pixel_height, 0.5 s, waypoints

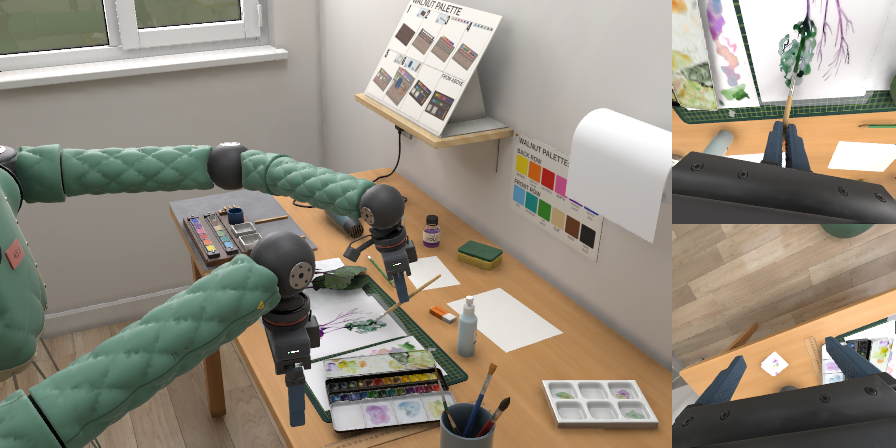R -80 667 847, 0 100 0, -24 0 97, 110. L 125 782 1303, 21 98 2, -8 0 100, 6. Base. Camera 857, -1 43 90, 100 2 0

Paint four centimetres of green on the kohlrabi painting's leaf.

R288390190 L406295072500500500494 B500500500
